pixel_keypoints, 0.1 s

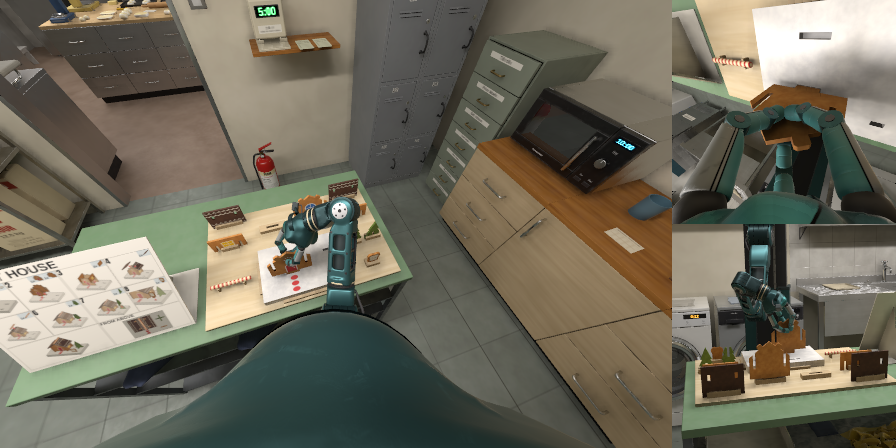R -141 96 665, -43 69 59, 89 43 14, 4, tips 0 -7 152, 8 4 150, -13 7 152. Base. Camera 730, 0 -59 -81

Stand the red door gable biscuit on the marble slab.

R465507503449545503454549502t499506497i494501497m511488492 B500500500
